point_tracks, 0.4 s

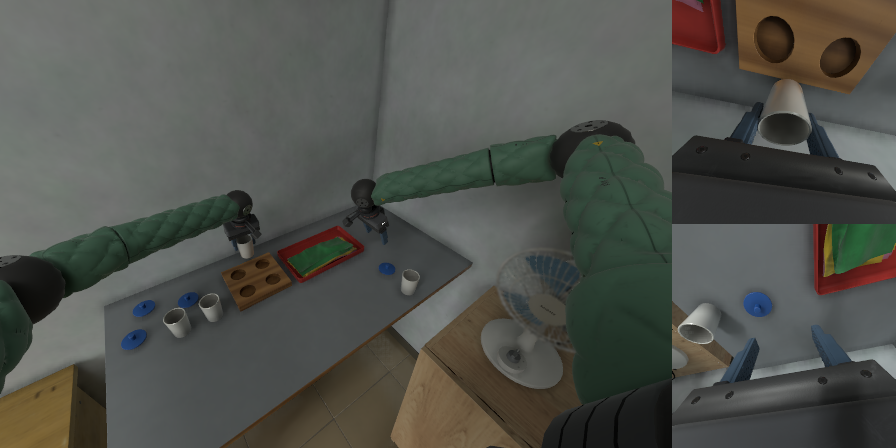R 146 40 966, 28 64 72, -58 -48 65, 74. L -343 74 1003, -15 66 73, -81 34 -47, 57. Base. Camera 743, 0 -81 -59
0: (369.5, 211.7, 0.880)
1: (384.7, 240.8, 0.935)
2: (367.0, 227.6, 0.996)
10: (240.2, 221.4, 0.914)
11: (233.5, 246.5, 0.984)
12: (253.4, 238.9, 1.021)
base: (0.000, 0.000, 0.000)

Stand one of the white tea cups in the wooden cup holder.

0: (369.5, 211.7, 0.879)
1: (384.7, 240.8, 0.934)
2: (367.0, 227.5, 0.996)
10: (252.6, 225.3, 0.898)
11: (245.1, 250.6, 0.968)
12: (264.5, 242.9, 1.004)
